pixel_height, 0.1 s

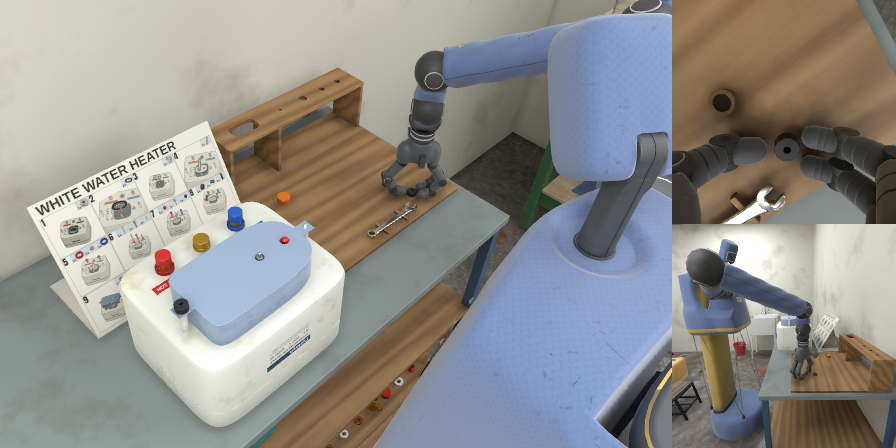R 266 1096 1250, 0 100 0, 100 1 10, 30, tips 0 -27 158, 15 25 160, -15 26 160. Base. Camera 1113, 5 70 71, 100 -7 0

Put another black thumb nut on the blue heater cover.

R409192017500500500494t500505500i500496500m500495500 B500500500
